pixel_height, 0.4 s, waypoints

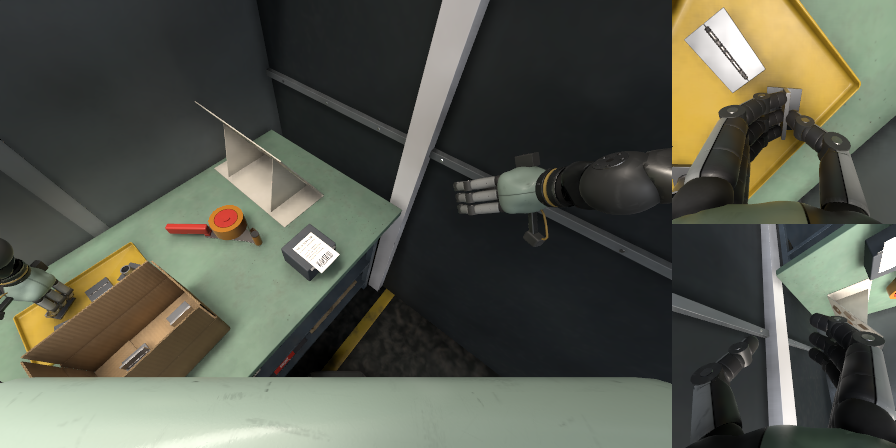R 295 416 370, -24 75 61, -94 -4 -33, 59, tips 0 -40 145, 23 37 146, 0 37 146, -23 38 146. L -758 711 233, -17 98 -12, -98 -16 10, 0, tips 0 10 145, 23 -6 146, 0 -7 146, -23 -8 146. Base. Head 0 55. Camera 745, 0 82 57, 100 0 0

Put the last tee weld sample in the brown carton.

R477191328500500500499t500500500i500499500m500500500r500500501 L046301055t500467478i500518491m500517491r500518492 B500500500
